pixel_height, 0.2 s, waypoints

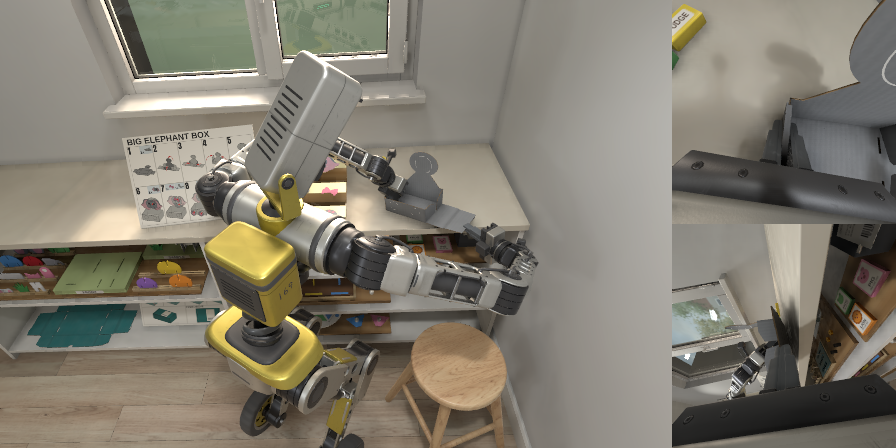R 360 895 947, -49 11 86, 10 99 -7, 0. L 171 898 1149, 43 80 43, 75 -5 -66, 8. Base. Camera 923, -4 67 74, 100 5 0

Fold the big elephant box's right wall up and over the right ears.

R473229029501520498500 L394189022504496504492 B500500500
